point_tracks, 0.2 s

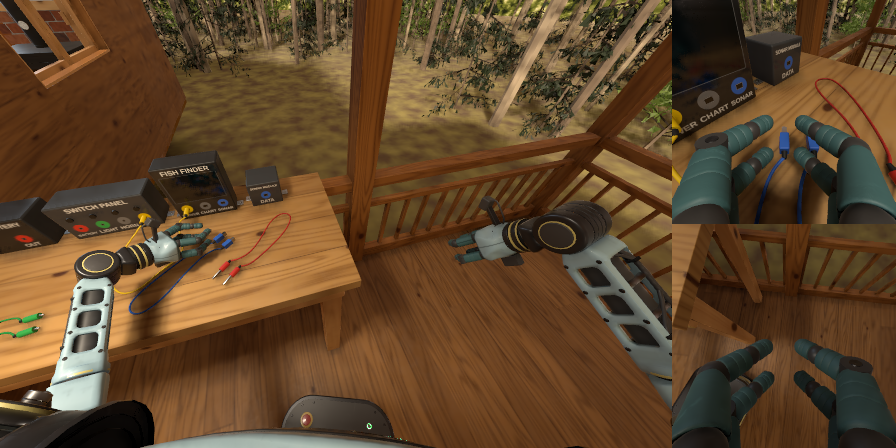R 310 57 549, -20 24 95, 92 -30 27, 20, tips 19 -18 131, 19 18 131, -19 18 131, -19 -18 131. L -389 30 651, 51 -31 80, 83 41 -37, 20, tips 19 18 131, 19 -18 131, -19 -19 131, -19 18 131. Base. Camera 566, 0 -67 -74
0: (507.1, 237.6, 0.435)
1: (455.2, 248.8, 0.544)
2: (467.7, 243.4, 0.555)
3: (0.019, -0.018, 0.131)
4: (0.019, 0.018, 0.131)
5: (-0.019, 0.018, 0.131)
6: (-0.019, -0.018, 0.131)
10: (153.4, 250.2, 0.555)
11: (205.5, 236.4, 0.644)
12: (197.1, 230.5, 0.659)
13: (0.019, 0.018, 0.131)
14: (0.019, -0.018, 0.131)
15: (-0.019, -0.019, 0.131)
16: (-0.019, 0.018, 0.131)
base: (0.000, 0.000, 0.000)

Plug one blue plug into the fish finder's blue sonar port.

0: (506.9, 237.5, 0.435)
1: (455.1, 248.7, 0.544)
2: (467.6, 243.4, 0.555)
3: (0.019, -0.019, 0.132)
10: (163.8, 251.9, 0.578)
11: (212.6, 238.2, 0.667)
12: (204.2, 232.5, 0.682)
